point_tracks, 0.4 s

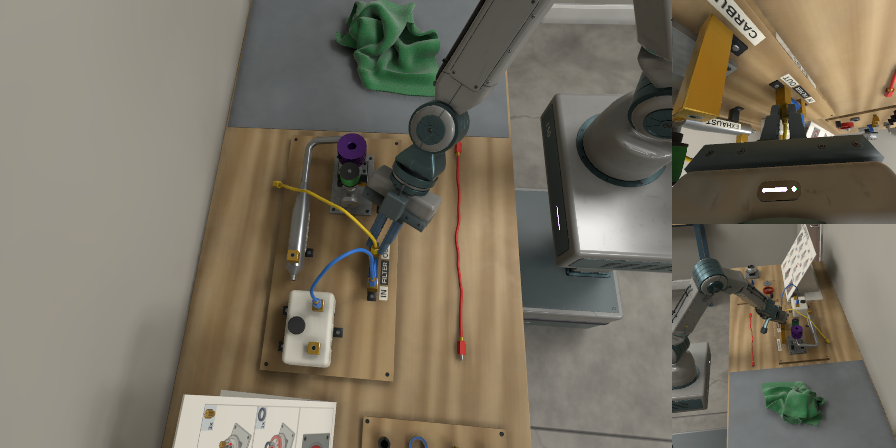R 71 32 734, -33 77 55, 82 53 -24, 12. Camera 759, -6 -35 -93
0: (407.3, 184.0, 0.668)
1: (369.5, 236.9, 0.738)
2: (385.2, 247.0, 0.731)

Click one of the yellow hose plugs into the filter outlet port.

0: (406.2, 184.8, 0.665)
1: (372.1, 238.9, 0.737)
2: (382.2, 245.4, 0.732)
